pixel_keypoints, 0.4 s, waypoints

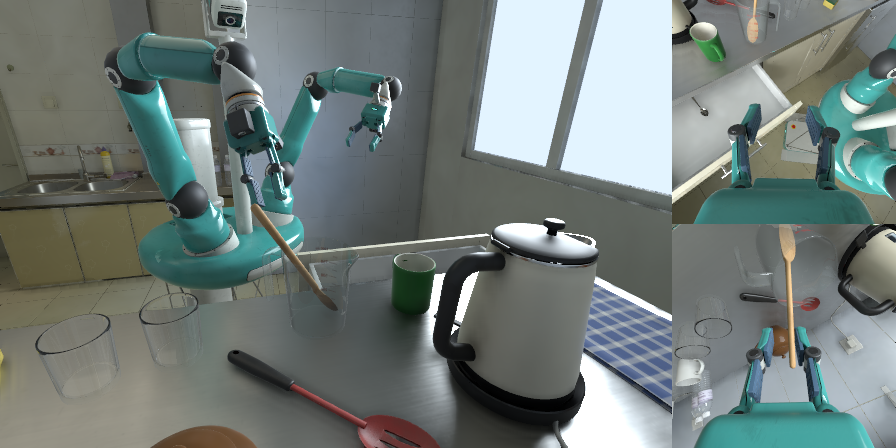R -108 -48 523, 27 95 -15, 93 -30 -20, 28. L 69 -225 916, -42 82 -40, -89 -28 35, 58. Camera 525, 1 -93 -36

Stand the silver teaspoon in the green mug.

R386312536389416538414402538 L551370478530419476554426491
